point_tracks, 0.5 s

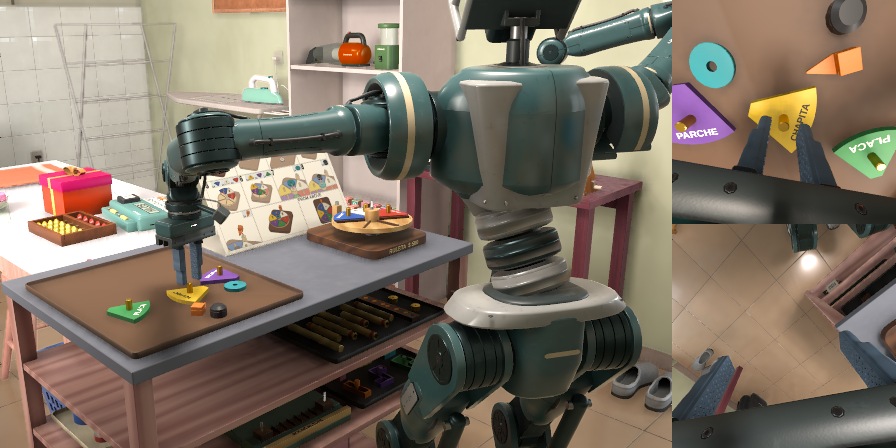R 476 -177 1587, 1 96 28, -97 8 -25, 110. L -288 101 1371, 1 96 27, -61 22 -76, 27. Base. Camera 530, -1 -96 -28
0: (548.6, 91.5, 1.553)
1: (569.7, 143.5, 1.603)
2: (518.7, 146.5, 1.571)
10: (183.8, 215.5, 1.338)
11: (178.7, 277.9, 1.353)
12: (197.2, 271.1, 1.389)
base: (0.000, 0.000, 0.000)

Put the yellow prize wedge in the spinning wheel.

10: (184.2, 225.1, 1.344)
11: (179.0, 287.1, 1.359)
12: (197.5, 280.1, 1.395)
